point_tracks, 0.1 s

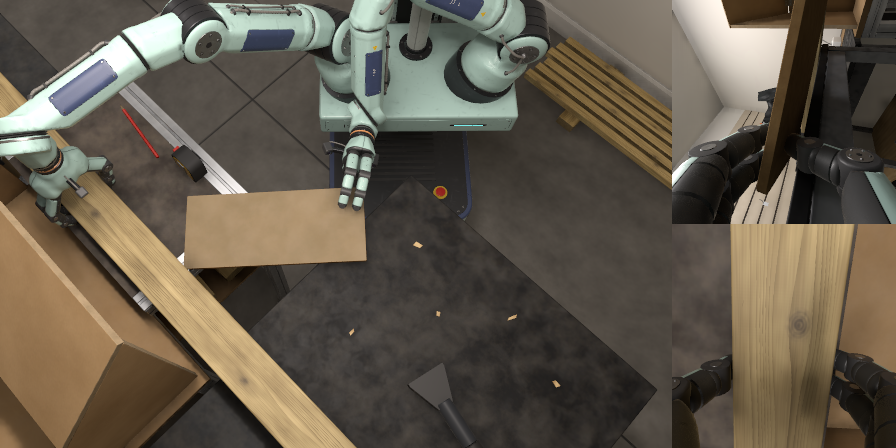R -533 -57 1291, 1 34 94, -71 67 -23, 88, tips 0 -57 177, 15 53 178, -15 53 178. L 28 -43 1303, -17 81 -56, -19 53 83, 2, tips 0 11 175, 15 -11 178, -15 -17 180. Camera 2164, -1 -34 -94
0: (60.9, 172.9, 1.178)
1: (105.6, 179.7, 1.304)
2: (64.9, 213.1, 1.279)
3: (0.000, -0.057, 0.177)
4: (0.015, 0.053, 0.178)
5: (-0.015, 0.053, 0.178)
10: (356.4, 161.1, 1.370)
11: (347.0, 206.1, 1.313)
12: (349.2, 200.4, 1.294)
13: (0.000, 0.011, 0.175)
14: (0.015, -0.011, 0.178)
15: (-0.015, -0.017, 0.180)

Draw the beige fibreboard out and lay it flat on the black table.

0: (60.1, 170.8, 1.172)
1: (102.5, 180.0, 1.296)
2: (67.1, 209.1, 1.274)
3: (0.000, -0.026, 0.172)
4: (0.015, 0.026, 0.174)
5: (-0.015, 0.026, 0.174)
10: (369.5, 155.2, 1.358)
11: (364.5, 198.9, 1.293)
12: (367.1, 193.2, 1.278)
13: (0.000, -0.013, 0.163)
14: (0.015, 0.009, 0.168)
15: (-0.015, 0.013, 0.164)
